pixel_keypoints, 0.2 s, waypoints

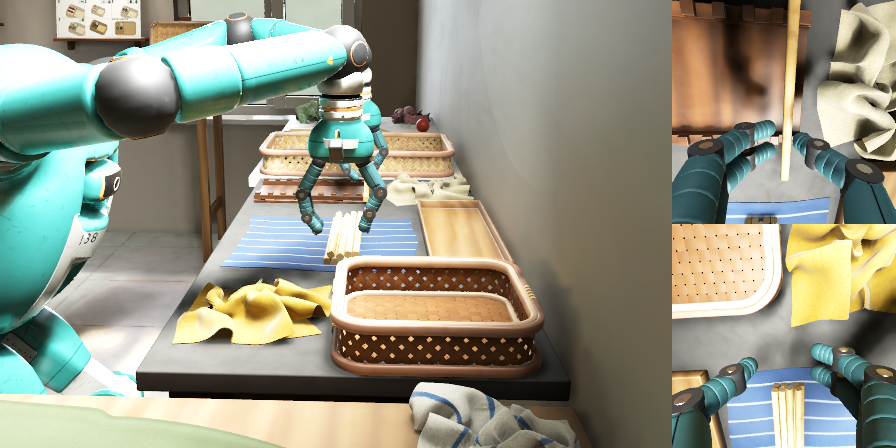R 7 -3 1088, 0 96 27, -100 -1 5, 49, tips 0 -34 146, 12 33 147, -12 33 147. L 55 -107 1578, 9 96 26, 99 -7 -8, 15, tips 0 17 146, 12 -16 147, -12 -16 147. Base. Camera 391, 0 -96 -27

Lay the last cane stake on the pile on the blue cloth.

R504370500530495500478494500t500500500i500500500m500500500 L522339521536422521517424521t500500500i500499500m500500500 B500500500
